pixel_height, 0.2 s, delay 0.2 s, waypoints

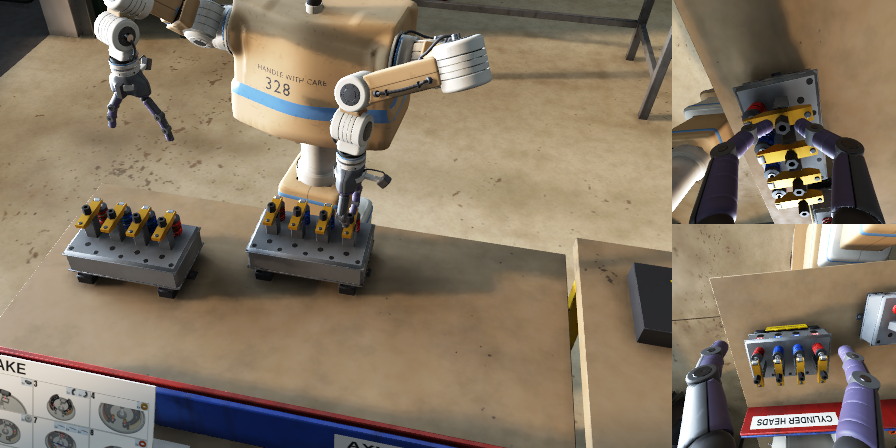R -434 844 1214, 0 100 0, 94 0 -34, 126, tips 0 -74 146, 0 74 147. L 36 960 1054, 0 100 0, -38 0 -93, 25, tips 0 21 146, 0 -20 147. Base. Camera 1142, 0 68 73, 100 -1 0

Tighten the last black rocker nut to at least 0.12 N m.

R140128299500500500500t500500500i500500500 L349215182500399500499t500499500i500500500 B500500500
